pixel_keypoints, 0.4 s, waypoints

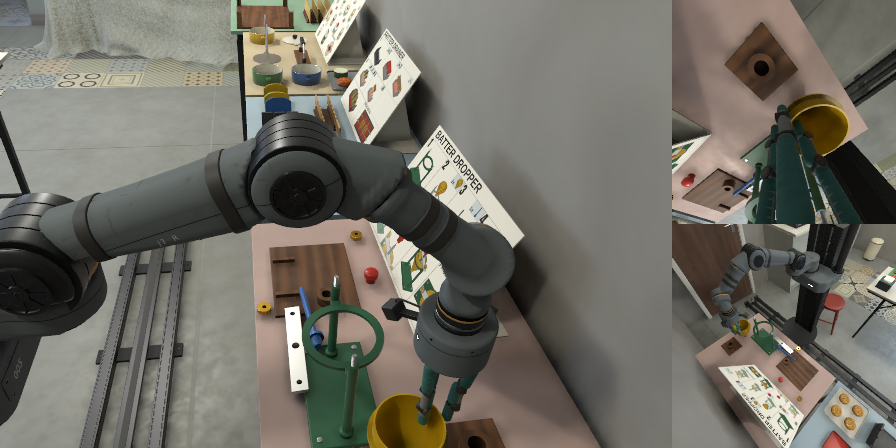R 146 275 768, -5 80 60, 18 60 -78, 27. Base. Camera 1541, 5 -80 -60

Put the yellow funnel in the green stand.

R610695500594763486598781514
